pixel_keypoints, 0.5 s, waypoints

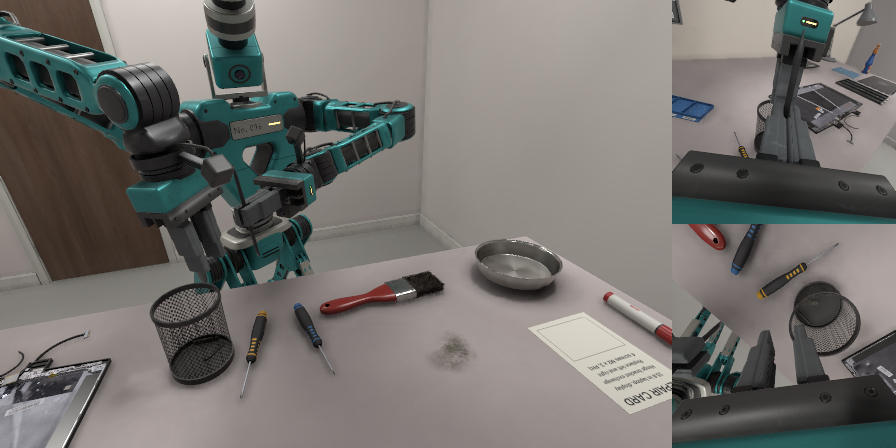R -178 43 464, 15 86 50, -34 51 -79, 24. L -137 -15 520, -50 46 -73, -86 -16 49, 5. Camera 369, -7 -91 -41

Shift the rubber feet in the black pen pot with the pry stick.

R330373472369492482365515473 L456440500
